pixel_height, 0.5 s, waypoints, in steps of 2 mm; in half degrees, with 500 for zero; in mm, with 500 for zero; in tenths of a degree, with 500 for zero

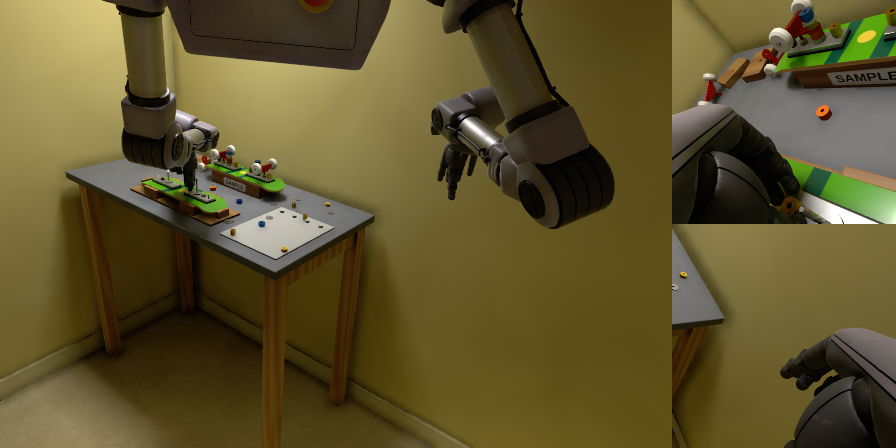R 286 342 978, 0 100 0, 9 0 100, 96, tips 15 -12 123, 26 105 124, 5 106 125, -16 106 122, -40 102 103. L -386 500 1257, 1 100 0, 29 -1 -96, 16, tips 15 -32 124, 22 -63 126, 5 -62 125, -11 -40 63, -27 -37 57. Base. Camera 1348, 4 43 90, 100 -8 0

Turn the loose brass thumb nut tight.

R447184503500500500500 L189183424501485501499t500500500i500499500m500500500r500500503l500500502 B500500500
